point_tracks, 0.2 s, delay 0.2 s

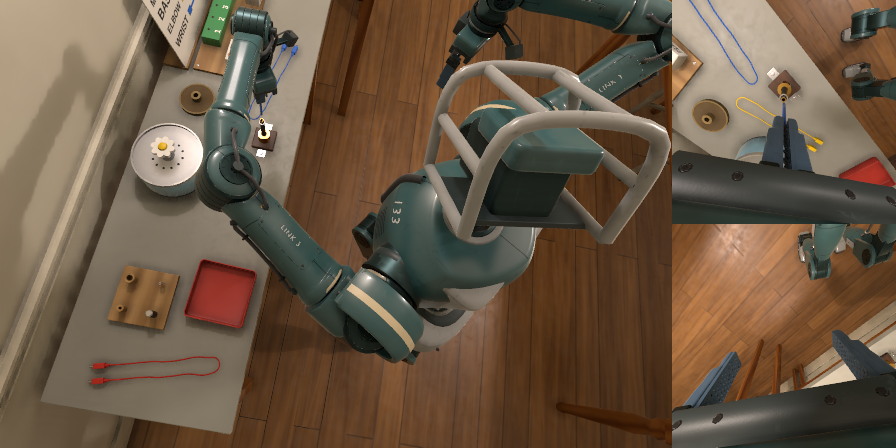R 270 -351 901, -12 28 95, -65 71 -29, 110. L -174 -290 922, -12 28 95, 41 89 -21, 4. Base. Camera 1026, 12 -28 -95
0: (481.8, 24.2, 0.787)
1: (473.0, 47.7, 0.920)
2: (440.1, 82.5, 0.882)
10: (254.7, 60.0, 0.808)
11: (260.3, 99.4, 0.920)
12: (256.4, 90.8, 0.925)
base: (0.000, 0.000, 0.000)

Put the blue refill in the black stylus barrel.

10: (254.7, 67.4, 0.828)
11: (259.9, 104.4, 0.940)
12: (256.7, 97.3, 0.945)
